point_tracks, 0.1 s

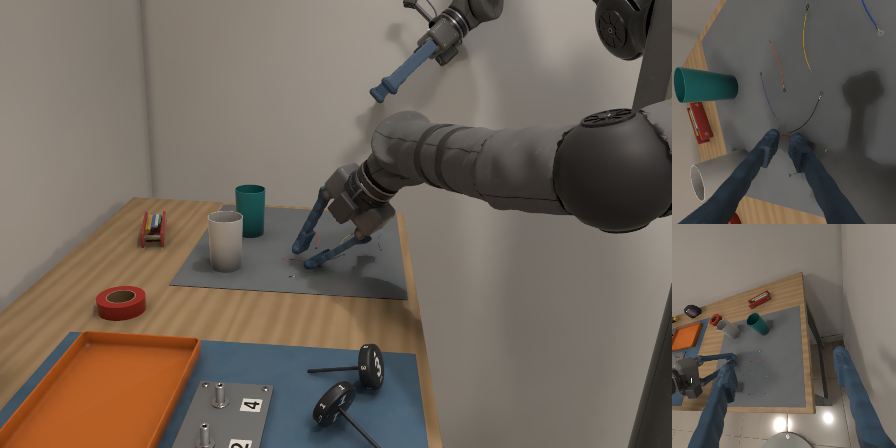R 92 -255 1155, -73 69 -1, -10 -9 99, 124. L -43 45 954, -56 58 59, 62 77 -17, 14. Camera 403, 5 -93 -35
0: (429.0, 45.5, 1.157)
1: (390.2, 83.2, 1.084)
2: (377.0, 93.4, 1.227)
10: (351.2, 205.9, 0.882)
11: (313.9, 260.0, 0.951)
12: (300.9, 243.4, 0.956)

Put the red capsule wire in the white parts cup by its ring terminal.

10: (361.2, 203.9, 0.883)
11: (325.1, 261.6, 0.947)
12: (310.5, 245.7, 0.953)
